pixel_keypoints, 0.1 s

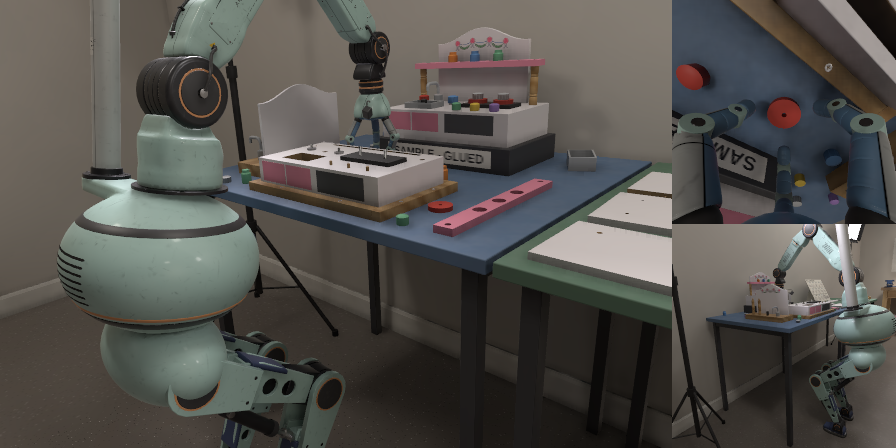R 96 -177 1300, 7 94 33, -76 -17 63, 74, tips 0 -45 147, 39 23 147, -39 22 147. Base. Camera 1060, -7 -94 -32

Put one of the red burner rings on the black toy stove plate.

R535325501551399504523395499t500505500i496497500m505497500
